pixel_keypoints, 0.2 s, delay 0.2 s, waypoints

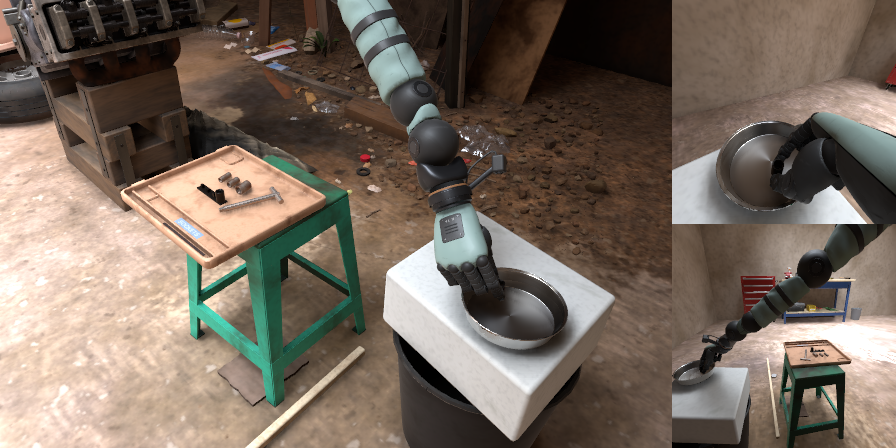R 238 97 814, 49 77 41, -22 57 -79, 4, tips 16 31 124, 21 57 126, 5 44 67, -12 42 59, -27 39 53. Base. Camera 996, 0 -80 -59

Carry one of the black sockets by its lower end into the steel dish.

R626499496657582498658601494t500498500i500501500m500501499r500500499l500500500 B500500500
